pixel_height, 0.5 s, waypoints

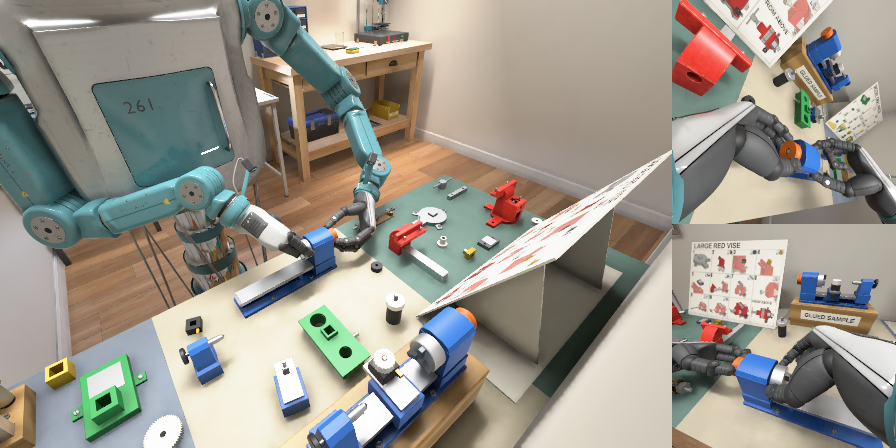R -80 423 484, 53 77 37, 58 0 -82, 19, tips 16 23 124, 16 69 125, 6 45 63. L -16 431 532, -82 0 -57, -48 -53 69, 25, tips 15 -27 124, 24 -67 125, 6 -67 125. Base. Camera 503, -2 61 80, 100 3 0

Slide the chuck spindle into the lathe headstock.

R302247076500500501485t501530490i504470488m500500500 L334233071489499493502t500501500i499498500m500500499
